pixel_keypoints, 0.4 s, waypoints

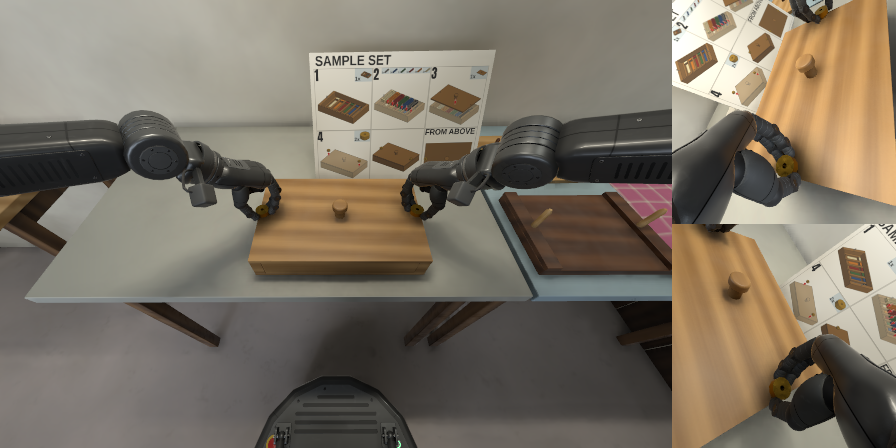R 172 -30 520, 0 61 79, -62 -62 47, 20, tips 14 29 124, 23 64 126, 6 63 125, -10 42 56, -22 42 51. L -153 -29 519, 0 61 80, -79 49 -37, 19, tips 17 -29 124, 23 -61 125, 6 -64 125, -10 -42 56, -22 -41 51. Base. Head 0 43. Camera 472, 0 -60 -80

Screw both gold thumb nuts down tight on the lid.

R597409501581484504578470497t502511497i499495498m500494498r500500500l500500500 L409408502420477515431476488t495491497i499504499m500505498r499499500l500499500 B500500500 E499500
